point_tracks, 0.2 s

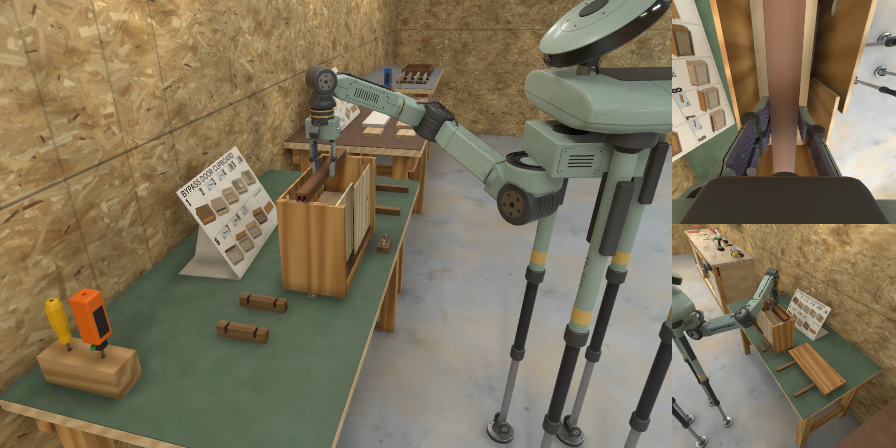R -34 -155 1309, 2 89 45, 96 11 -25, 31. Base. Camera 731, -2 -89 -45
0: (321.8, 126.7, 1.255)
1: (314.6, 167.8, 1.316)
2: (331.9, 169.2, 1.303)
base: (0.000, 0.000, 0.000)

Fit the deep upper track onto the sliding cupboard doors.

0: (323.2, 121.9, 1.249)
1: (317.5, 163.5, 1.308)
2: (331.6, 164.6, 1.298)
